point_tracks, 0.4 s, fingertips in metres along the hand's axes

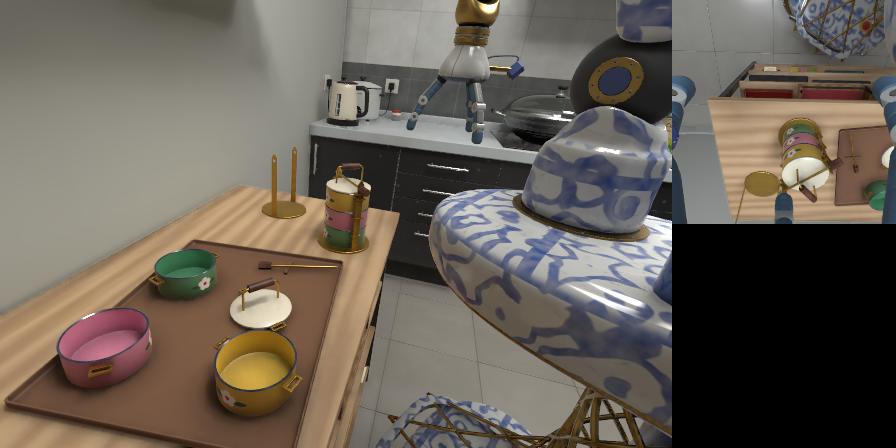R 235 -193 703, -8 91 42, -70 25 -67, 142, tips 0 -82 147, 71 41 147, -71 41 147. Camera 375, 8 -91 -42
0: (465.0, 62.3, 0.654)
1: (468.9, 125.1, 0.758)
2: (430.6, 130.3, 0.649)
3 thumb: (0.000, -0.082, 0.147)
4 index: (0.071, 0.041, 0.147)
5 middle: (-0.071, 0.041, 0.147)

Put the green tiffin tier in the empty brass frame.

0: (460.3, 62.5, 0.650)
1: (465.0, 125.7, 0.753)
2: (425.5, 130.8, 0.646)
3 thumb: (0.000, -0.076, 0.147)
4 index: (0.066, 0.038, 0.147)
5 middle: (-0.066, 0.038, 0.147)
